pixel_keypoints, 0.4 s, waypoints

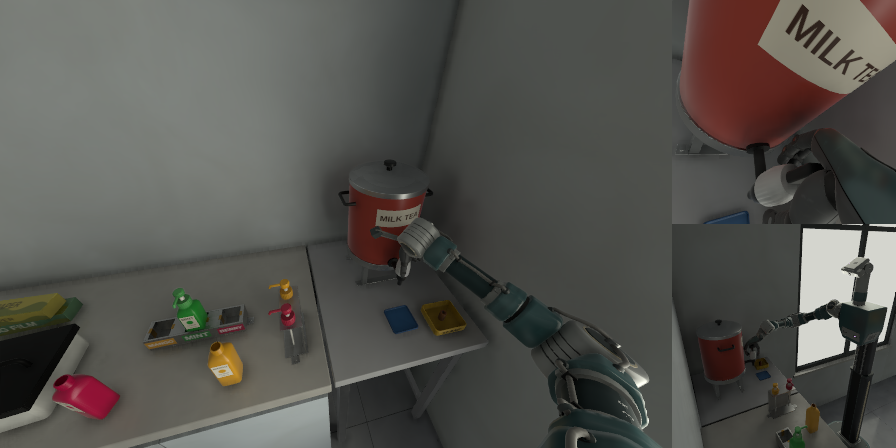R 216 132 723, 0 82 58, 38 -53 75, 53, tips 14 13 124, 24 80 125, 6 81 125, -10 41 61, -21 40 56. Base. Camera 724, 0 -81 -58

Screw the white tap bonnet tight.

R574516499570571505563550496t501507500i500493500m500493500r500499505l500500503 B500500501
